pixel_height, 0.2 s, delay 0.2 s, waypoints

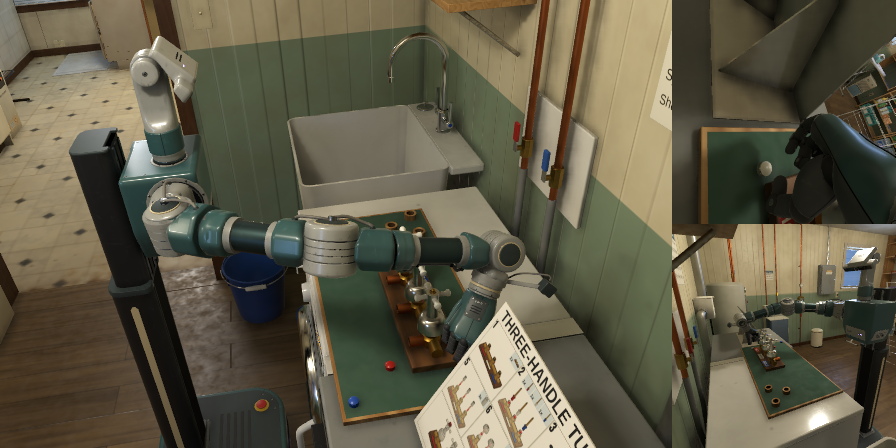R 200 850 788, -13 99 8, -51 1 -86, 17, tips 17 25 106, 17 70 107, 6 44 74, -10 41 66, -22 39 60. Base. Camera 903, -4 55 83, 100 6 0

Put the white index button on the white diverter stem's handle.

R464370019500500500501t500500500i499500500m500500500r500500500l500500500 B500500500
